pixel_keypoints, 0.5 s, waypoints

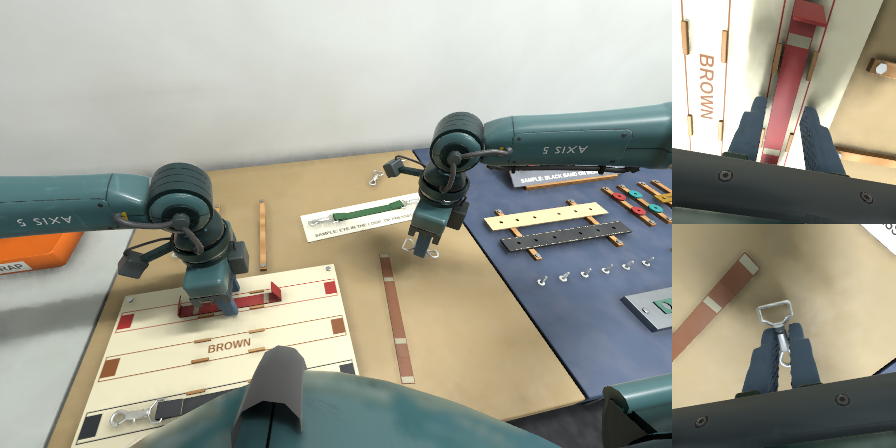R 156 40 520, 0 70 72, 47 -63 62, 11. L -169 118 464, 0 70 71, -17 -70 69, 32. Base. Camera 445, 0 -70 -71

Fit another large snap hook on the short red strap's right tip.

R543448376534540402536526394 L336461490377529490354563496 B500500500
